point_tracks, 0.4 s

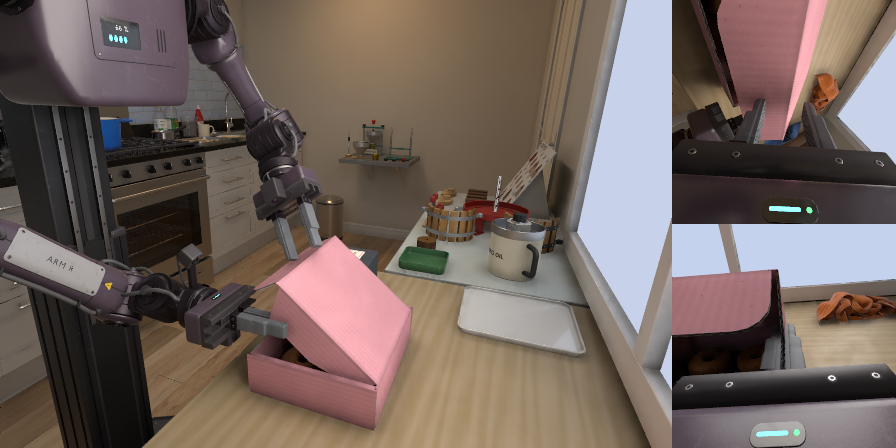R -77 145 557, 93 13 -33, -36 26 -90, 2. L -54 37 640, 31 89 -34, 78 -44 -45, 41. Base. Camera 424, 2 -95 -30
0: (208.9, 308.7, 0.597)
1: (283.5, 322.3, 0.567)
2: (275.9, 330.0, 0.547)
10: (281.9, 182.2, 0.680)
11: (316.1, 237.7, 0.626)
12: (288.0, 253.5, 0.654)
base: (0.000, 0.000, 0.000)

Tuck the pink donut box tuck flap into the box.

0: (209.6, 307.6, 0.596)
1: (286.6, 319.6, 0.573)
2: (274.3, 332.1, 0.541)
10: (282.5, 184.1, 0.681)
11: (316.7, 239.9, 0.627)
12: (288.5, 255.6, 0.655)
